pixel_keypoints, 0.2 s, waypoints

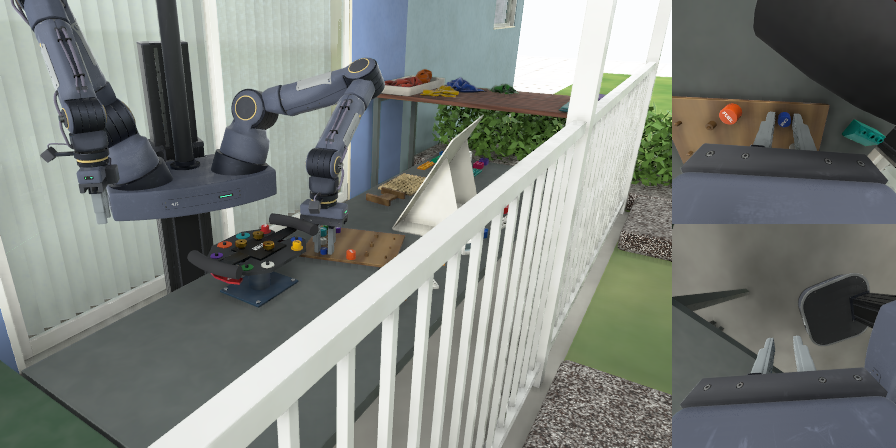R -523 -19 1169, 0 92 39, -20 -38 90, 27. L -30 61 1327, 0 92 39, -95 -12 29, 25. Base. Camera 597, 0 -92 -39

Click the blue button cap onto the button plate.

R259409500 L487469500483533497491534503 B500500500
